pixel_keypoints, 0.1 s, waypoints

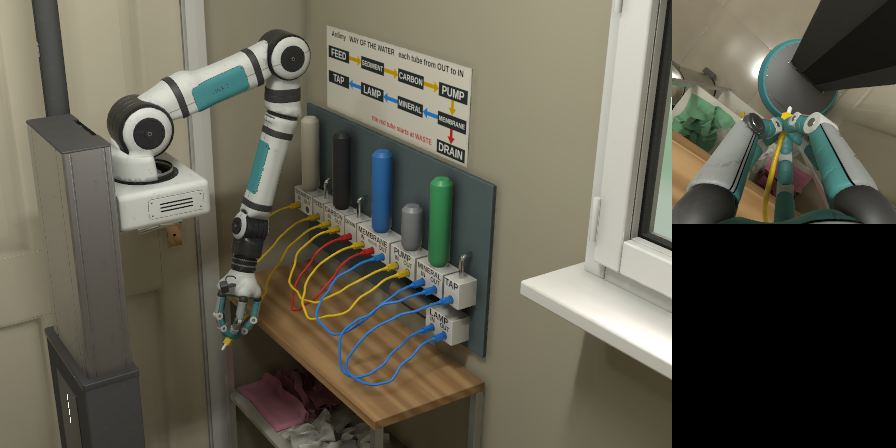R -246 254 2197, -19 98 7, -33 -13 93, 7, tips 0 -10 146, 9 -3 144, 7 9 146, -6 12 146, -12 -4 145. Base. Camera 1956, -1 -93 -38

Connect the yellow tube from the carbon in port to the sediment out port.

R405579503399657498395648511t500530476i464512465m475467461r523466463l538513463 B500500500
